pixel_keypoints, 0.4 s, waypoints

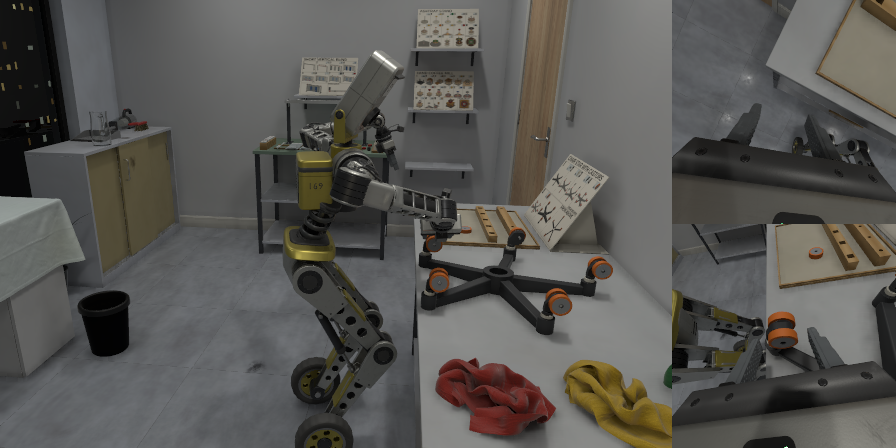R 305 32 1568, 9 30 95, 100 -3 -8, 64. L 251 -253 2249, 37 87 33, 12 31 -94, 62. Base. Camera 634, 0 -95 -31

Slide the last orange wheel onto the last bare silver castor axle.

R611454556592495537618481551 L548373500 B500500500
